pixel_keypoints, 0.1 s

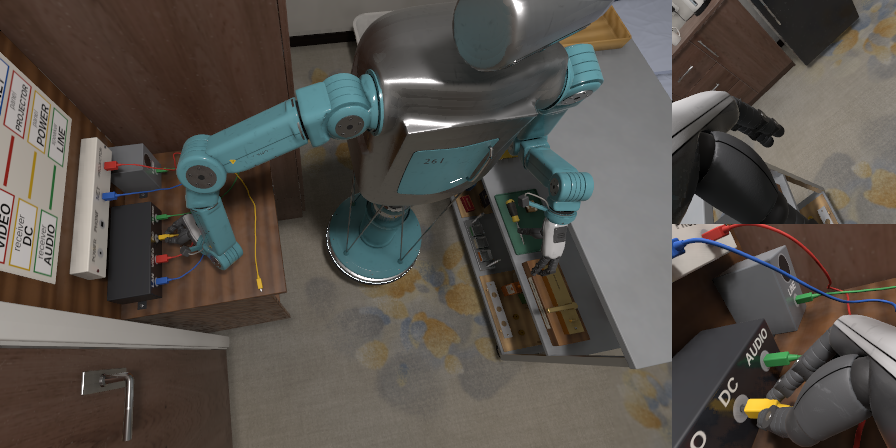R -482 30 982, -89 28 36, -13 -92 37, 2, tips 15 32 125, 17 53 126, 6 45 64. L 526 74 925, -6 30 95, -20 -94 28, 96, tips 15 12 123, 21 -106 124, 4 -106 125. Base. Camera 994, 5 -35 -94

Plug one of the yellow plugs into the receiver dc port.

R361499498331518499331512496t506538482i508462476m500500499 L721523500 B500500500
